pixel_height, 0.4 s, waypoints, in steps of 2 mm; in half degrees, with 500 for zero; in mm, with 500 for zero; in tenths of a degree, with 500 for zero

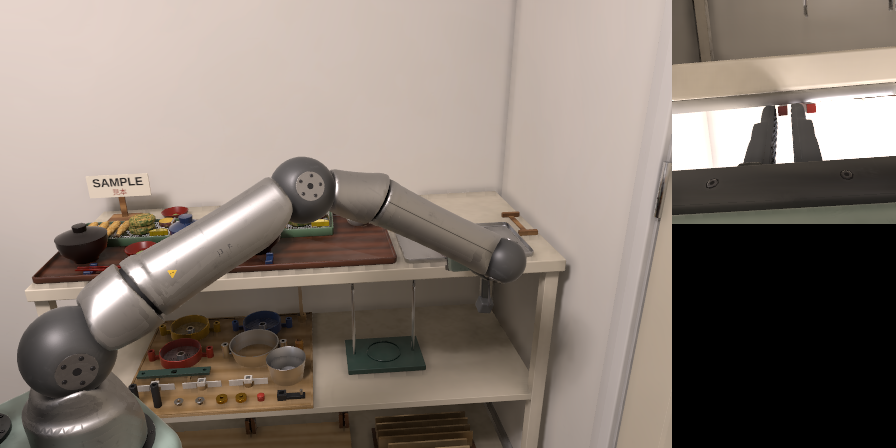R 241 488 1033, -10 37 92, -99 0 -11, 12. Base. Camera 1333, -1 37 93, 100 4 0

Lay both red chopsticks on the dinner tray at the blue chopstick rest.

R458234443488501498500 B500500500
